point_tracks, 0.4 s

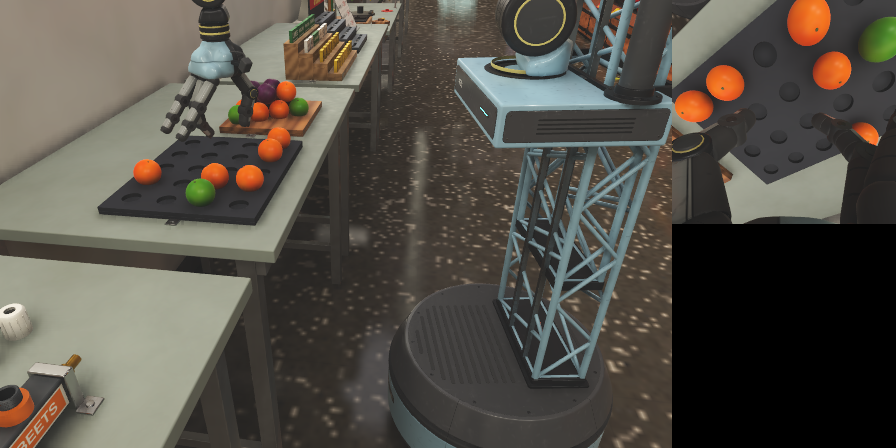R -241 -223 1117, 1 86 51, -72 36 -60, 67, tips 0 -46 176, 30 124 158, 0 44 178, -30 125 157. Camera 1318, -2 -86 -51
0: (218.3, 65.9, 1.056)
1: (241.8, 116.7, 1.143)
2: (208.2, 126.4, 1.091)
3: (0.000, -0.046, 0.176)
4: (0.030, 0.124, 0.158)
5: (0.000, 0.044, 0.178)
6: (-0.030, 0.125, 0.157)

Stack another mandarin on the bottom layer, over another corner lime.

0: (202.6, 87.1, 1.001)
1: (230.0, 139.7, 1.084)
2: (191.0, 149.4, 1.039)
3: (0.000, -0.047, 0.176)
4: (0.030, 0.125, 0.157)
5: (0.000, 0.045, 0.178)
